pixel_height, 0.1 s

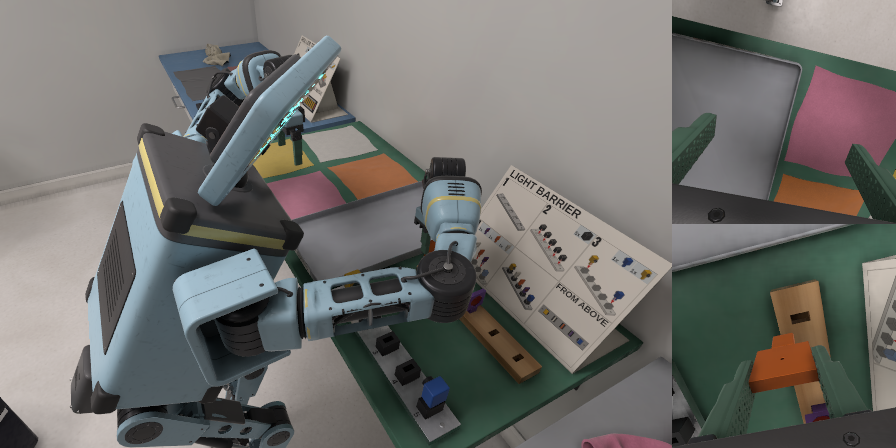R 244 698 795, 1 100 -2, 89 0 45, 47. L -127 546 1008, 1 100 0, -45 1 90, 110. Base. Camera 830, 0 62 78, 100 0 0

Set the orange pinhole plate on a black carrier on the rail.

R426247142500500501494 L289150284 B500500500
